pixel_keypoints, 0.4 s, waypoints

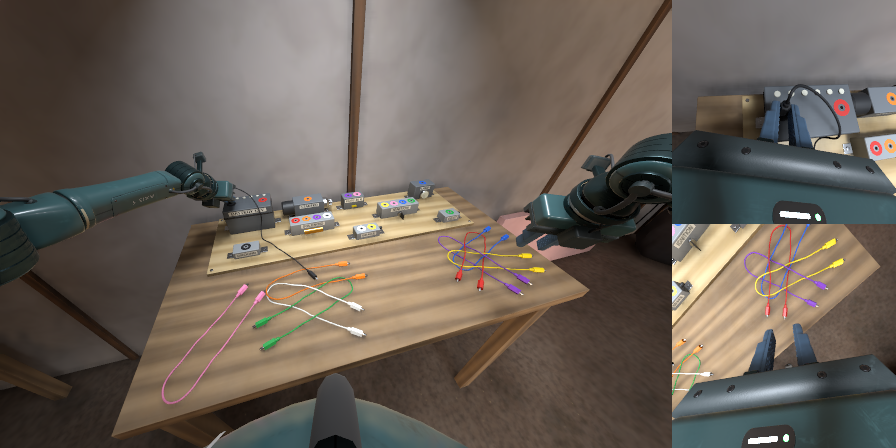R 383 35 436, 11 46 88, 97 16 -20, 26. L -345 -80 718, 0 12 99, 100 1 0, 13. Base. Head 0 38. Camera 510, 0 -79 -62

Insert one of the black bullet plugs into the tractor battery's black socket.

R748478503681522502707528502 L373454517396469514391469514 B500500500
